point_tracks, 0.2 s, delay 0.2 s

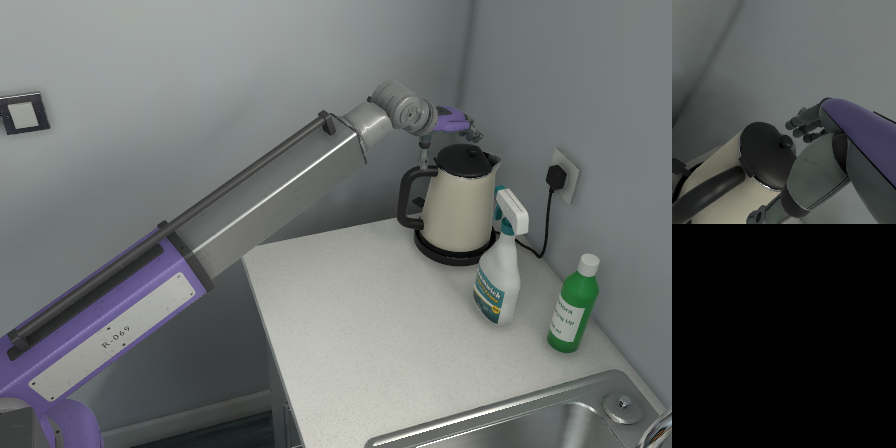R 214 -148 1348, 20 63 75, 75 -59 30, 93, tips 15 -10 122, 21 104 119, 4 105 123, -13 106 120, -29 102 98. Camera 1005, 1 -77 -64
0: (438.3, 101.3, 1.259)
1: (423.2, 164.2, 1.332)
2: (463.8, 132.2, 1.365)
3: (0.015, -0.010, 0.122)
4: (0.021, 0.104, 0.119)
5: (0.004, 0.105, 0.123)
6: (-0.013, 0.106, 0.120)
7: (-0.029, 0.102, 0.098)

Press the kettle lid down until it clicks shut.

0: (442.2, 115.0, 1.279)
1: (427.4, 176.2, 1.352)
2: (467.2, 144.4, 1.385)
4: (0.021, 0.104, 0.118)
6: (-0.012, 0.106, 0.120)
